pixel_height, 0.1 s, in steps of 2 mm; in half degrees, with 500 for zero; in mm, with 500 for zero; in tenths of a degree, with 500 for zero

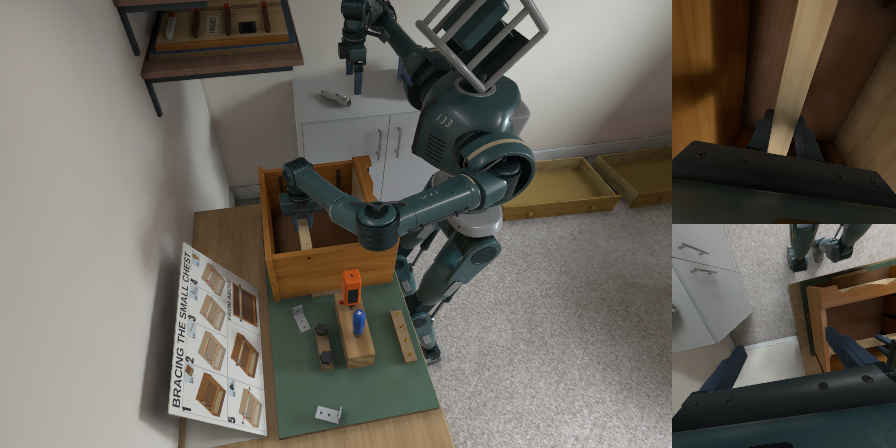R 52 633 1154, 1 100 0, 18 0 -98, 110. L -99 895 794, 0 100 0, 98 0 18, 29. Base. Camera 1850, 0 75 67, 100 0 0

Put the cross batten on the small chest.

R353079608 L302226474500500500492 B500500500
